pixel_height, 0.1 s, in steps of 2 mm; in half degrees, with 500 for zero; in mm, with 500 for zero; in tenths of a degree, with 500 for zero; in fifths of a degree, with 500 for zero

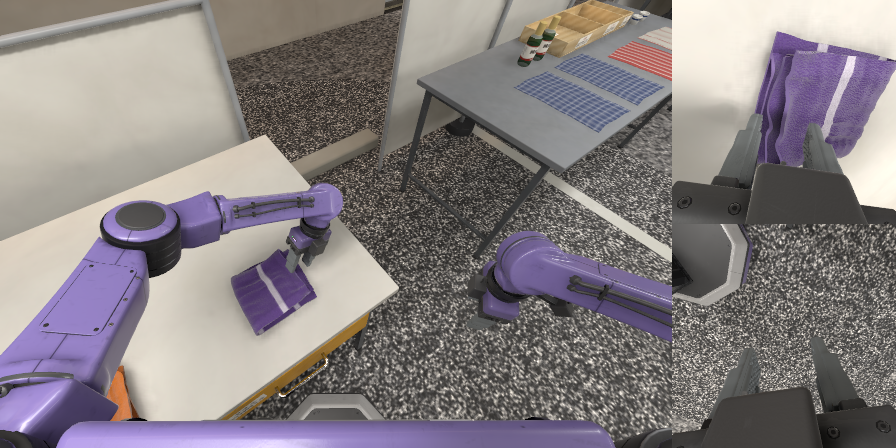R 289 594 206, 0 100 0, 29 0 96, 51. L -97 678 360, -33 91 -24, -72 -41 -56, 42. Base. Head 0 54. Camera 1524, 0 81 58, 100 0 0

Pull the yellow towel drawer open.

R475309465 L294261432509494490504 B500500500 E500500
